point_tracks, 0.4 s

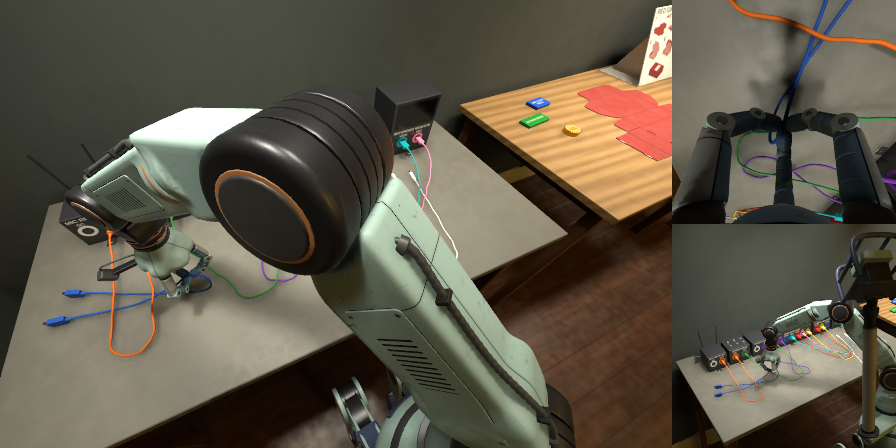R -312 115 577, 0 61 79, -10 -79 61, 5, tips 0 -11 133, 8 5 133, -9 5 133. Base. Camera 589, 0 -61 -79
0: (160.2, 246.6, 0.482)
1: (187.6, 282.4, 0.570)
2: (190.3, 271.7, 0.585)
3: (0.000, -0.011, 0.133)
4: (0.008, 0.005, 0.133)
5: (-0.009, 0.005, 0.133)
base: (0.000, 0.000, 0.000)

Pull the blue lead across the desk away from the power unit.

0: (157.9, 244.7, 0.477)
1: (186.1, 280.0, 0.566)
2: (188.3, 271.4, 0.579)
3: (0.000, -0.009, 0.132)
4: (0.005, 0.003, 0.132)
5: (-0.003, 0.002, 0.133)
